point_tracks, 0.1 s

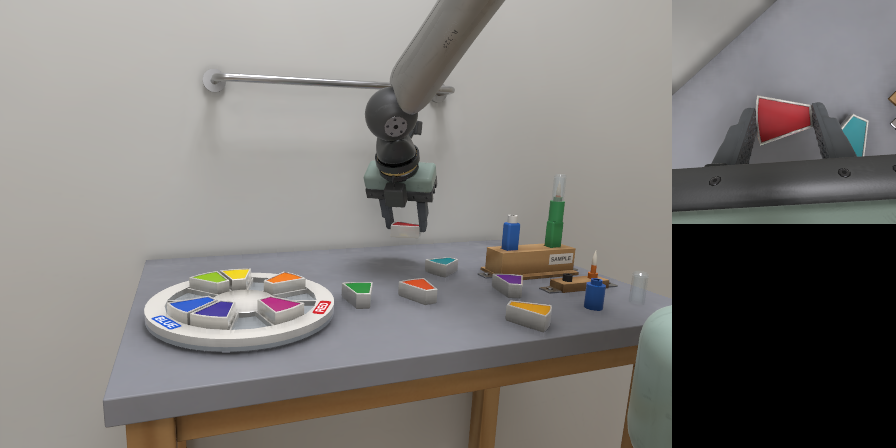R 126 -3 829, 20 71 68, 93 9 -37, 50. Camera 1009, 2 -98 -19
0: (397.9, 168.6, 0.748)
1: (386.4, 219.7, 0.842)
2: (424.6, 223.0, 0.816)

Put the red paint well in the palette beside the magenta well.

0: (404.0, 166.1, 0.719)
1: (381.9, 219.7, 0.807)
2: (416.6, 220.9, 0.802)
